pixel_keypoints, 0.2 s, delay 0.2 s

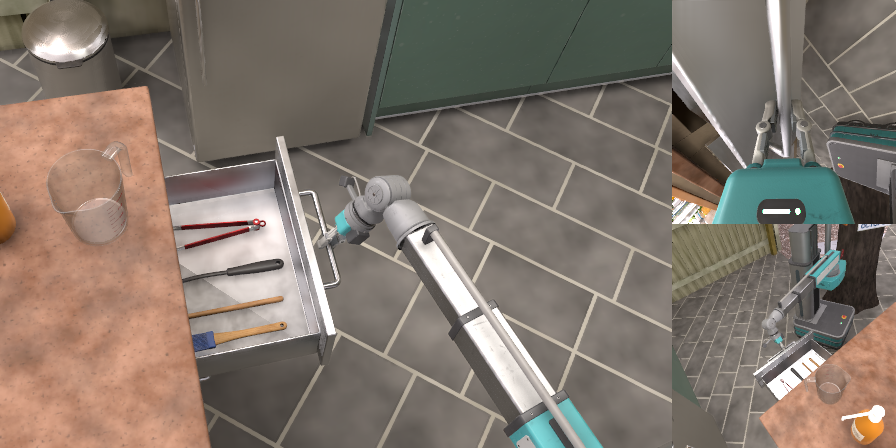R -18 41 1575, -60 51 62, 76 12 64, 13. Camera 1504, 9 -48 -87

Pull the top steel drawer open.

R537480503491523499511526507
